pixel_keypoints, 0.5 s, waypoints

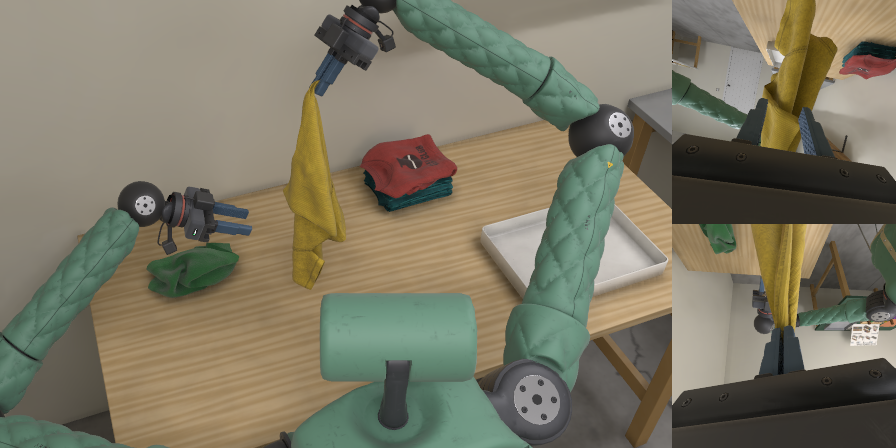R -32 -253 1382, -53 80 27, 63 59 -51, 3. L -189 -5 1524, 89 16 43, -22 -67 71, 40. Base. Camera 1389, -1 -73 -68

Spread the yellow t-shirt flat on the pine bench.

R513207505478292499485298503 L353463498409469494411499493 B500500500
